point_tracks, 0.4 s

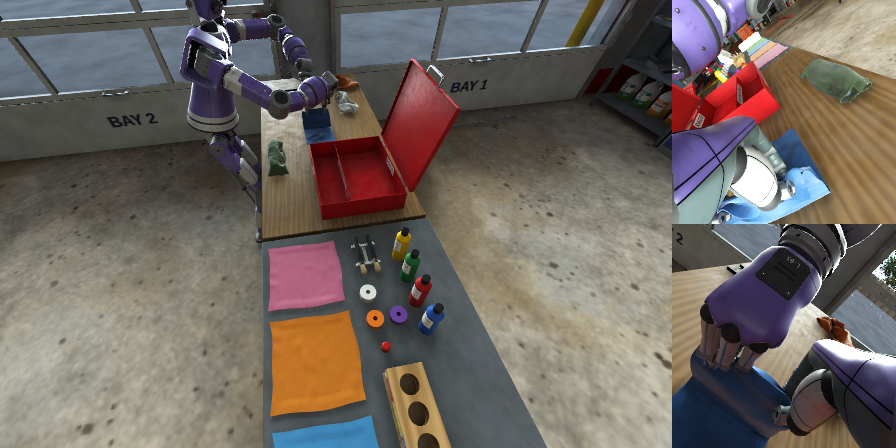R -63 -621 1534, 2 64 77, -18 -75 64, 0, tips 15 38 124, 17 54 124, 7 45 63, -10 43 56. L -158 -616 1537, 2 65 76, -17 -75 64, 0, tips 15 -40 123, 16 -56 124, 6 -45 63, -10 -43 56. Base. Camera 1734, -2 -64 -76
0: (322.4, 87.4, 1.442)
1: (323.8, 110.5, 1.528)
2: (323.2, 108.7, 1.540)
3: (0.015, 0.038, 0.124)
4: (0.017, 0.054, 0.124)
5: (0.007, 0.045, 0.063)
6: (-0.010, 0.043, 0.056)
10: (303.9, 88.7, 1.446)
11: (306.0, 110.0, 1.544)
12: (306.4, 111.8, 1.531)
13: (0.015, -0.040, 0.123)
14: (0.016, -0.056, 0.124)
15: (0.006, -0.045, 0.063)
16: (-0.010, -0.043, 0.056)
base: (0.000, 0.000, 0.000)

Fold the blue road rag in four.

0: (323.3, 89.7, 1.422)
1: (324.6, 113.0, 1.507)
2: (324.0, 111.1, 1.520)
3: (0.017, 0.056, 0.116)
4: (0.019, 0.039, 0.118)
10: (304.4, 91.0, 1.426)
11: (306.5, 112.3, 1.524)
12: (306.8, 114.2, 1.511)
13: (0.018, -0.055, 0.117)
14: (0.019, -0.041, 0.118)
16: (-0.010, -0.042, 0.056)
